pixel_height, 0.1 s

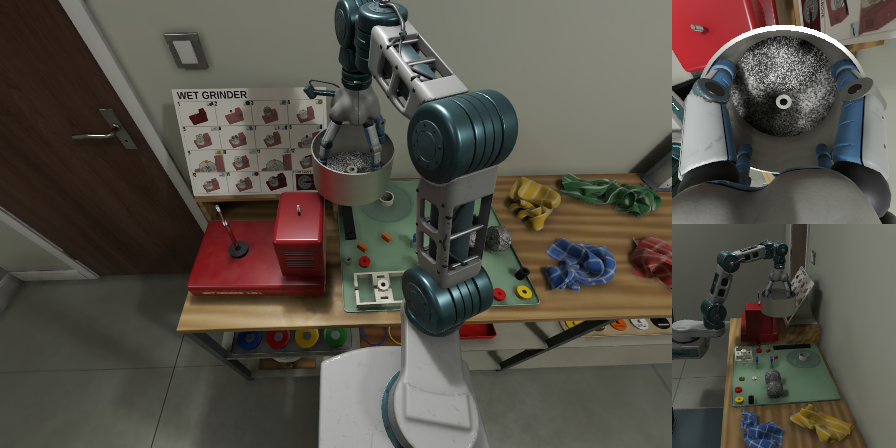R 41 427 560, 0 100 -1, 82 0 57, 158, tips 0 -89 159, 88 0 159, 0 88 159, -89 0 159. Base. Camera 774, 0 79 62, 100 0 0

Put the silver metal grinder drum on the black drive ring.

R331146369501489500503t500445455i563500440m500563440r438500439 B500500500
